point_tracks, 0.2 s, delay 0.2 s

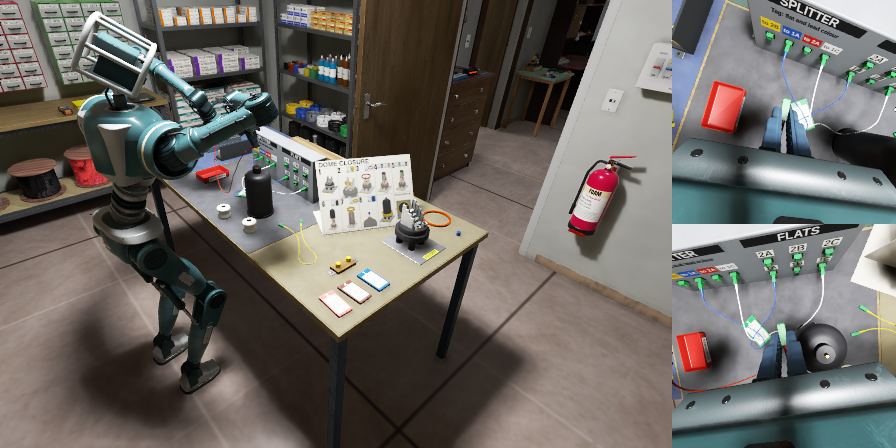R -334 -329 1582, 22 63 75, 74 39 -55, 8. L -492 -390 1714, 31 54 79, 75 38 -55, 8. Base. Camera 884, 3 -84 -55
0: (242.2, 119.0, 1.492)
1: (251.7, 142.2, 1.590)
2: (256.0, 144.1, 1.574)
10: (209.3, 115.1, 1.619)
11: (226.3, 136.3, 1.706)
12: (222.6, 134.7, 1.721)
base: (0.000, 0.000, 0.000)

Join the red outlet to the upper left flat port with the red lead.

0: (256.2, 129.9, 1.588)
1: (264.8, 151.9, 1.682)
2: (267.6, 153.4, 1.670)
10: (229.7, 129.2, 1.702)
11: (244.8, 148.6, 1.789)
12: (242.4, 147.4, 1.801)
